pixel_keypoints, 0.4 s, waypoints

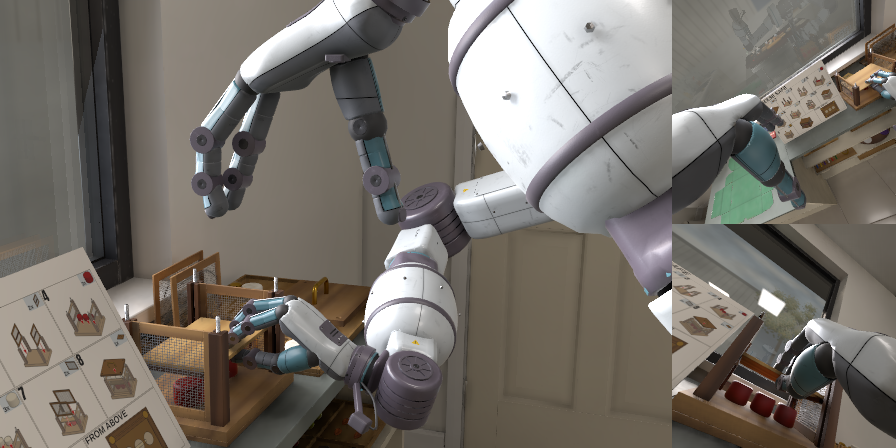R -140 175 1204, -89 23 38, -29 -95 -10, 3, tips 21 44 153, 34 68 155, 9 69 154. L -25 -22 677, 0 98 22, 94 8 -32, 119, tips 21 14 152, 30 -130 154, 6 -130 154. Base. Camera 543, 0 -97 -23

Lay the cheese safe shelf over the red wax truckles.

R475657501405693501399667501t500498500i500501500m500502500 L466235501549469500390452500 B500500500
